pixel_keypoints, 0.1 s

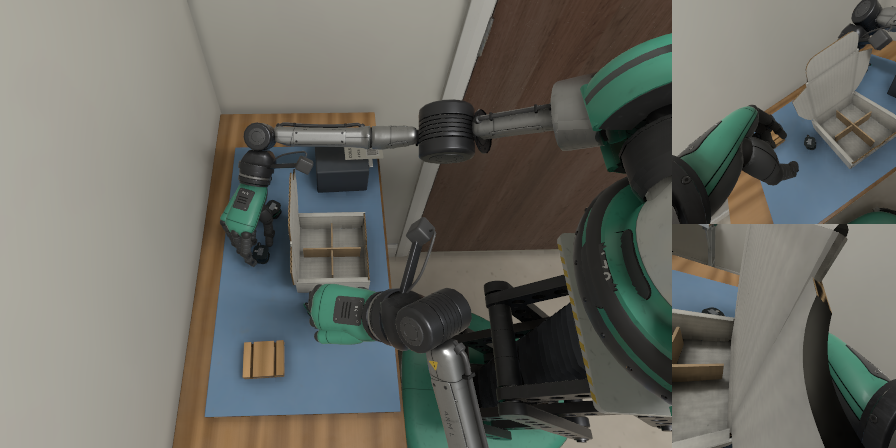R -148 53 855, 13 72 69, -47 65 -59, 25, tips 15 20 124, 15 75 125, 6 44 75, -10 40 66, -22 39 60. L 7 124 654, 3 27 96, 99 13 -7, 25, tips 15 -19 124, 15 -74 126, 6 -43 74, -10 -41 66, -21 -39 60. Base. Camera 799, 1 -50 -87

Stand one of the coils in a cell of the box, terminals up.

R408471500430529498419548503t500504500i500496500m500500500r500499500l500500500 L502609500517624500490618500t500500500i500500500m500500500r500500500l499500500 B500500500
